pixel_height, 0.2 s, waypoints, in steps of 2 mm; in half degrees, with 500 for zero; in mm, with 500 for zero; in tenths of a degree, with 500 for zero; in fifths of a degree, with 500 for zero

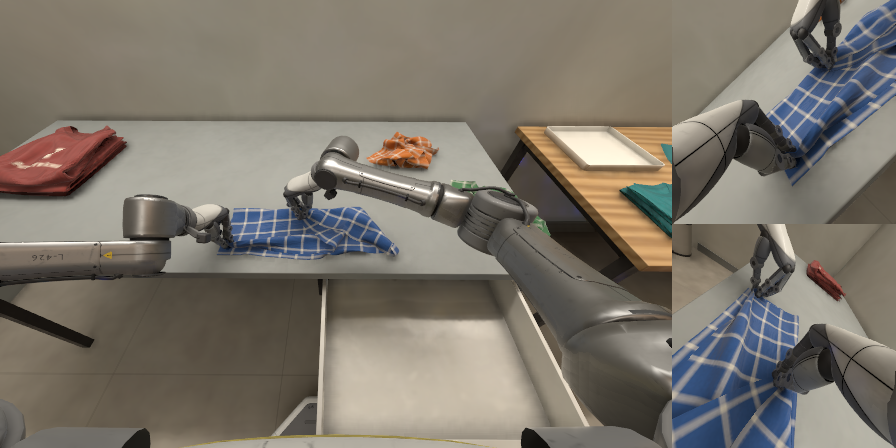R -101 541 511, -1 100 1, -98 -1 20, 0, tips 18 45 135, 25 54 136, 7 54 137, -12 52 131. L -296 540 415, 0 100 1, -23 1 -97, 0, tips 16 -38 136, 26 -53 135, 7 -54 137, -11 -51 132. Base. Head 0 49. Camera 1367, 0 75 66, 100 0 0

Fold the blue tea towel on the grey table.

R301210420500502500500t502516495i497491497m499493497r500500500 L223235420500501499500t502481495i497508497m498506497r500499500 B501500500 E500500
